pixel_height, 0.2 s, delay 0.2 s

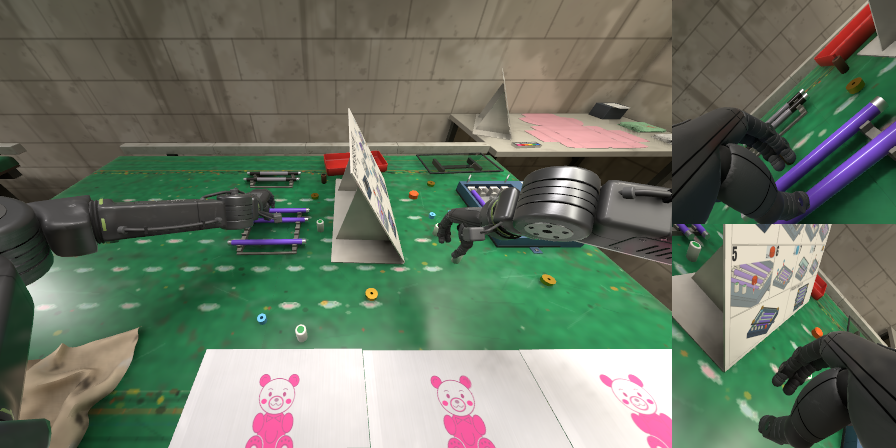R 231 336 306, 0 100 0, -13 0 99, 27, tips 12 19 104, 20 59 105, 5 60 105, -9 34 56, -18 33 50. L -197 418 519, -1 93 38, 1 38 -93, 28, tips 12 -19 105, 19 -60 105, 5 -60 105, -8 -34 56, -18 -33 50. Base. Head 0 42. Camera 472, 0 67 74, 100 0 0

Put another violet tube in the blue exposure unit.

R449245136t500500500i500500500m500500500r500500500l500500500 L272219022500499499499t500500500m500499500r500500499l501501500 B500500500 E499500
